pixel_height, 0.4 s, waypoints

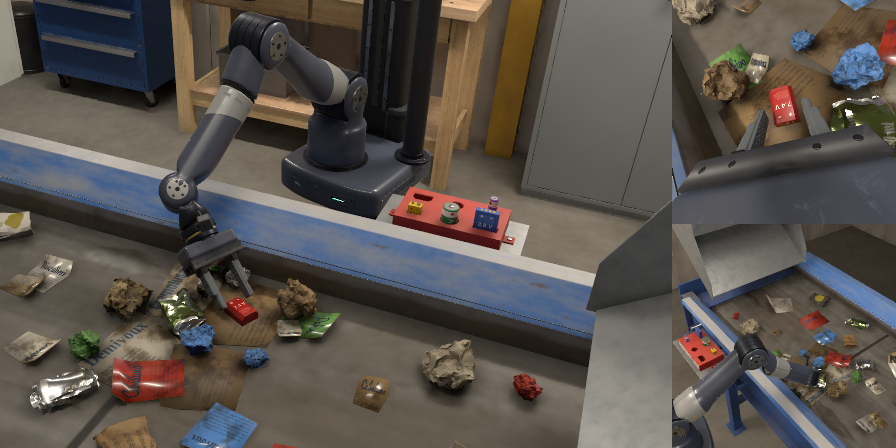R -145 882 1109, 52 66 -55, -72 -1 -69, 50. Camera 914, 3 54 84, 100 -5 0

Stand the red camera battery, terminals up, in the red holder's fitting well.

R233301021500500499500
